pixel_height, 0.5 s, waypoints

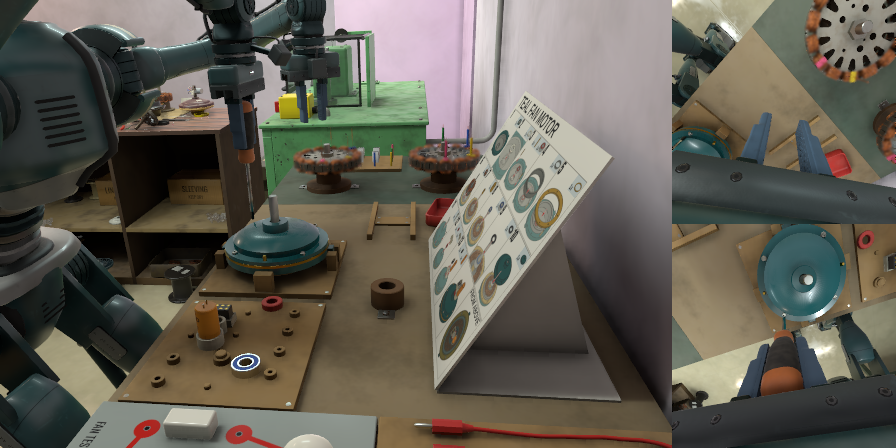R -161 185 884, 0 100 -1, -24 -1 -97, 29. L -56 190 1108, 0 100 0, 89 0 45, 30. Base. Camera 386, -2 36 93, 100 5 0

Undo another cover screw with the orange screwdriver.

R245146186500499500472 L313115194 B500500500
